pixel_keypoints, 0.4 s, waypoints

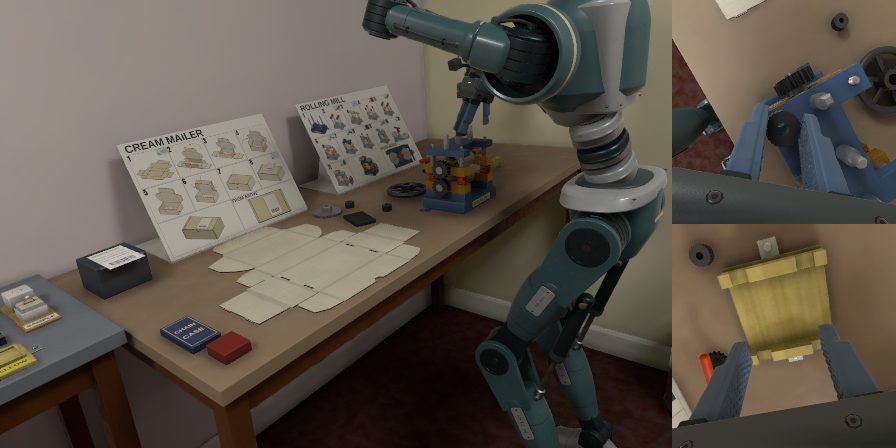R 451 -333 1686, 10 93 35, 73 16 -66, 54. L 310 -239 1303, -33 90 28, -11 -33 94, 25. Base. Camera 471, -10 -93 -34

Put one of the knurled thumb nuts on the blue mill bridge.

R638287500 L642302508622372499625373517 B500500500
